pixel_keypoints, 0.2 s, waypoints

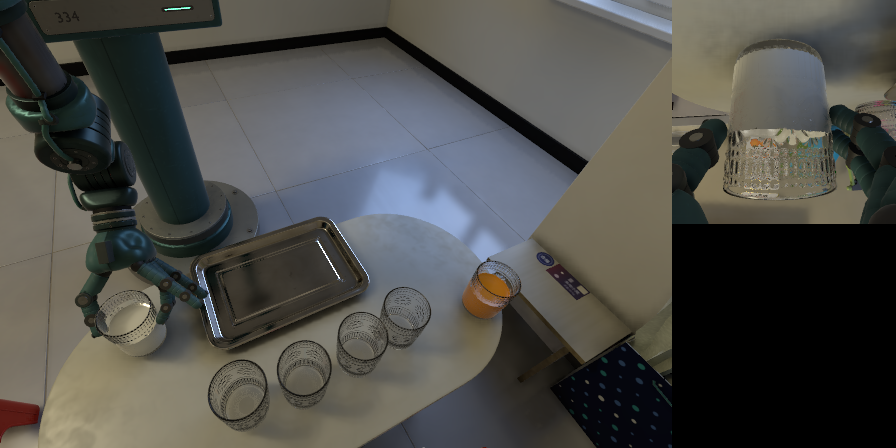R -327 152 546, 16 98 6, 96 -17 24, 75, tips 0 -53 145, 35 103 129, 12 40 147, -12 41 147, -35 103 129. Camera 990, 7 -66 -75

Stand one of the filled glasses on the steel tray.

R285530499274647504325630495t500511500i500497502m500489499r500489499l500497502
